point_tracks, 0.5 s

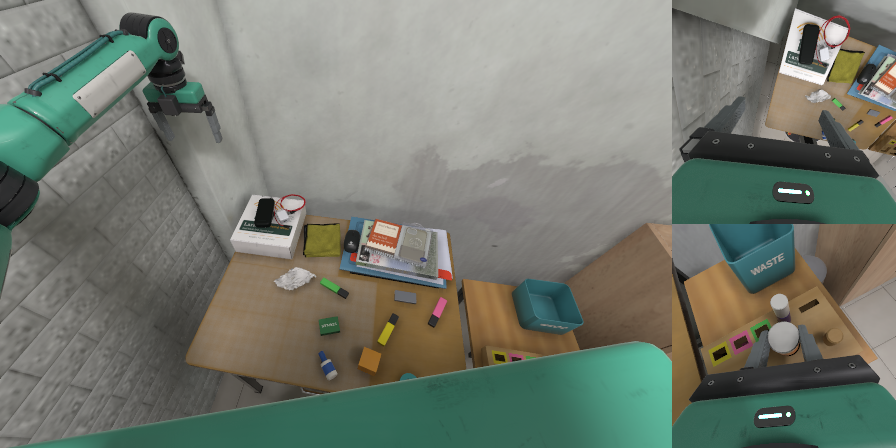R 564 389 687, 34 -2 94, 87 38 -31, 42. L -349 -217 677, -1 63 78, 100 5 -3, 110. Base. Head -8 50. Camera 859, 0 -64 -77
0: (586.2, 411.1, 0.575)
1: (547.7, 372.4, 0.697)
2: (575.5, 386.1, 0.678)
10: (170.7, 84.8, 0.584)
11: (218.9, 135.8, 0.675)
12: (166.8, 133.6, 0.679)
base: (0.000, 0.000, 0.000)
head: (-0.146, 0.880)

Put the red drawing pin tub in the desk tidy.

0: (585.8, 411.7, 0.574)
1: (549.5, 374.1, 0.695)
2: (572.9, 385.6, 0.679)
10: (170.7, 84.9, 0.584)
11: (218.9, 135.9, 0.675)
12: (166.8, 133.7, 0.679)
